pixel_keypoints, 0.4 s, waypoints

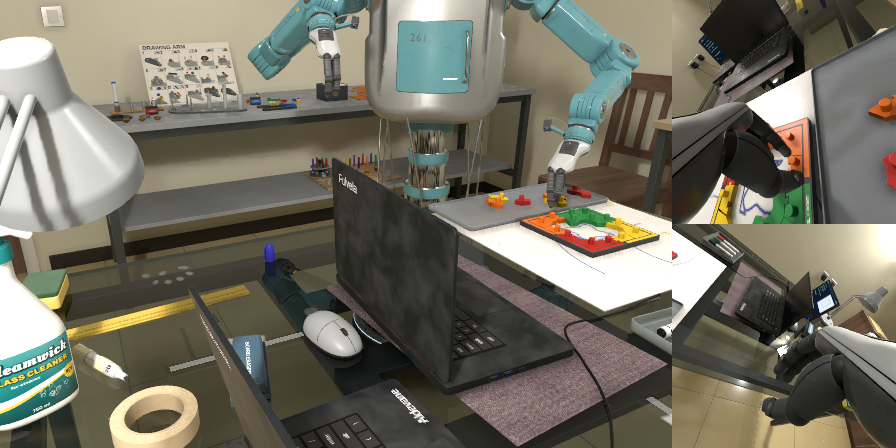R -12 -311 1268, 1 93 37, 9 37 -93, 31, tips 15 24 124, 24 70 125, 6 70 125. L 505 -57 1264, -1 92 39, 58 -31 75, 12, tips 15 -28 125, 15 -66 126, 7 -43 73. Base. Camera 469, -1 -93 -37

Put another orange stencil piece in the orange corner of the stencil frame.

R493218500493297502495302497t500500500i500500500m500500500 L695380531685450532691457524t500500500i500499500m500500500 B500500500
